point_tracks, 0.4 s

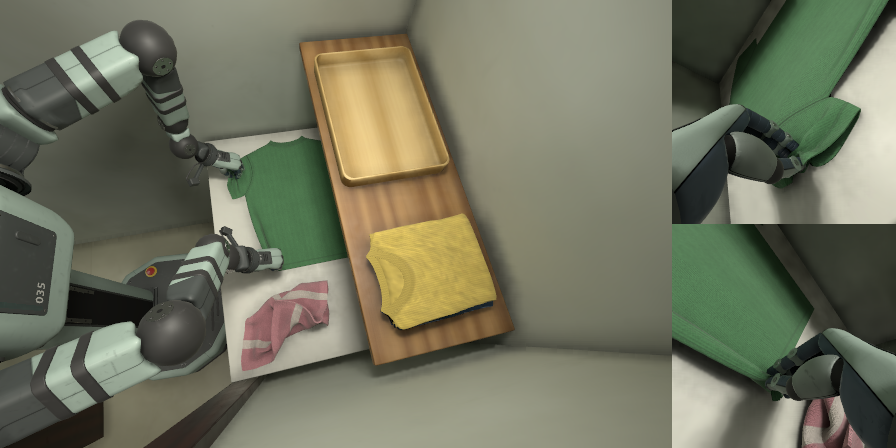R -183 106 923, -10 32 94, 97 -17 16, 0, tips 12 34 105, 18 43 106, 3 41 105, -10 38 103. L -323 -155 1026, -11 32 94, -97 16 -17, 5, tips 12 -28 105, 18 -46 105, 3 -44 105, -10 -39 102. Base. Camera 965, 10 -32 -94
0: (267.1, 250.1, 0.810)
1: (267.6, 260.8, 0.922)
2: (274.6, 259.5, 0.925)
3: (0.012, 0.034, 0.105)
4: (0.018, 0.043, 0.106)
5: (0.003, 0.041, 0.105)
6: (-0.010, 0.038, 0.103)
10: (225.8, 154.9, 0.913)
11: (229.6, 174.9, 1.024)
12: (237.6, 173.8, 1.028)
13: (0.012, -0.028, 0.105)
14: (0.018, -0.046, 0.105)
15: (0.003, -0.044, 0.105)
16: (-0.010, -0.039, 0.102)
base: (0.000, 0.000, 0.000)

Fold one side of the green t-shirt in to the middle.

0: (267.2, 250.0, 0.811)
1: (267.8, 260.7, 0.922)
2: (274.8, 259.4, 0.925)
3: (0.019, 0.072, 0.081)
4: (0.015, 0.019, 0.093)
5: (0.005, 0.029, 0.098)
10: (226.0, 155.2, 0.915)
11: (230.6, 175.0, 1.026)
12: (237.0, 174.1, 1.030)
13: (0.012, -0.030, 0.105)
14: (0.018, -0.038, 0.104)
15: (0.003, -0.041, 0.105)
16: (-0.010, -0.038, 0.102)
